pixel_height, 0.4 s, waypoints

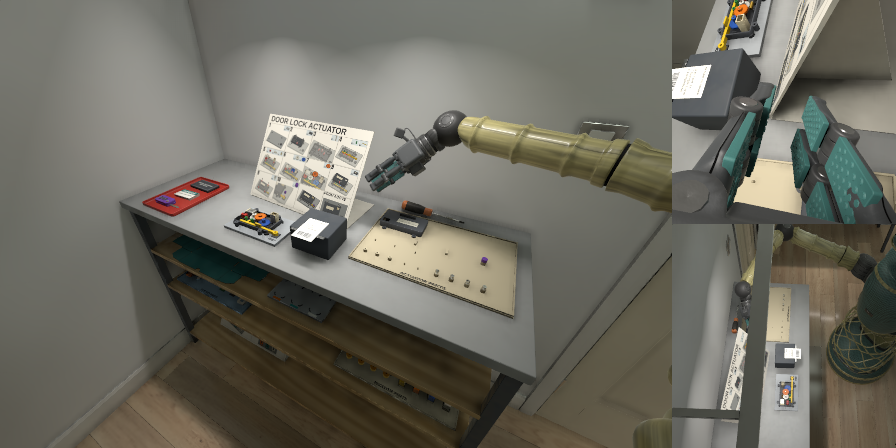R 116 342 736, -75 66 8, 50 48 73, 26. Base. Camera 490, 0 55 83, 100 0 0

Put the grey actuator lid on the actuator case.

R398192125504487451542 B500500500
